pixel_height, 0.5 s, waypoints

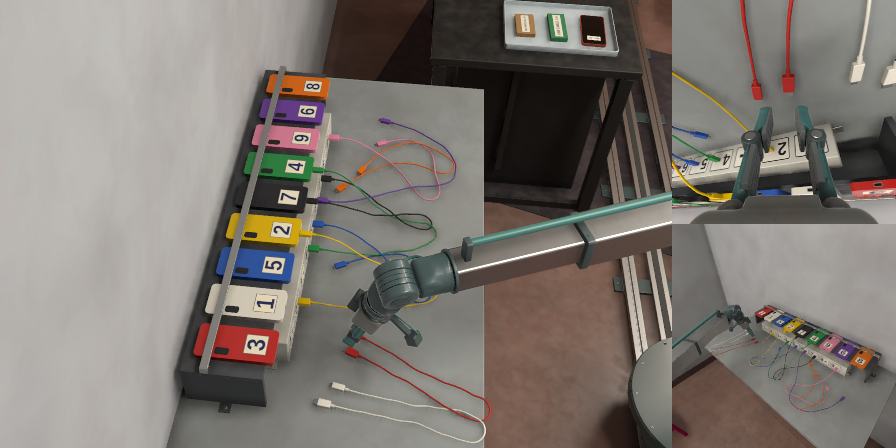R 38 1367 916, -30 94 17, -49 0 -87, 25. Base. Camera 1434, 0 75 66, 100 0 0

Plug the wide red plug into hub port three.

R354349020500499500500 B500500500
